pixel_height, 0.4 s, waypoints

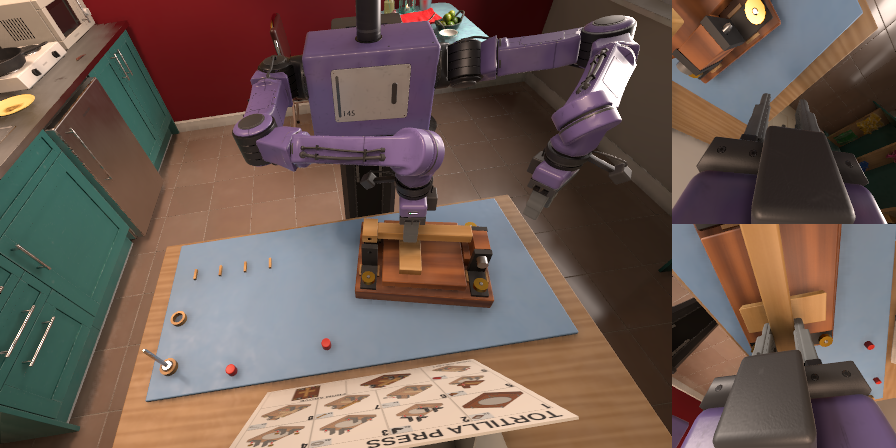R 112 565 456, 3 100 -1, -13 0 -99, 29. L 383 541 482, 0 100 0, 76 0 64, 38. Base. Camera 709, -7 76 65, 100 9 0

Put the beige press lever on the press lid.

R408232133500499498471 L537205169 B500500500
